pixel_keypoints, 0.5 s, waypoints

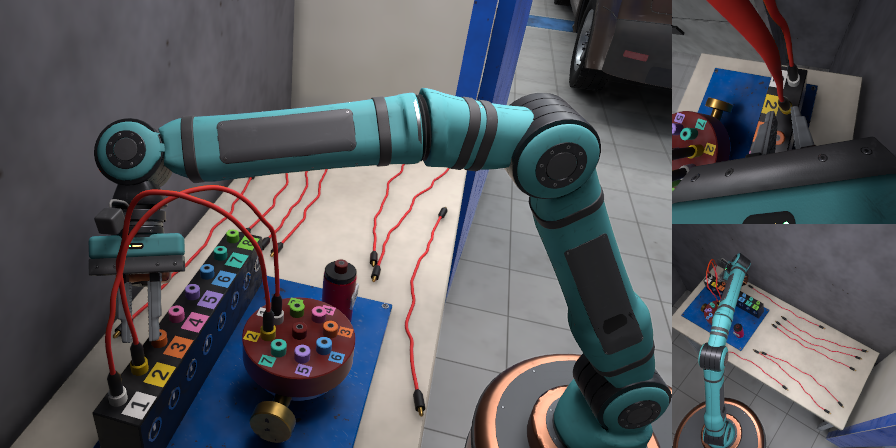R -245 135 746, 6 99 -9, -98 4 -19, 21. Base. Camera 704, 7 -82 -56

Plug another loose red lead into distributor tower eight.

R353429594364558599334556606 B500500500
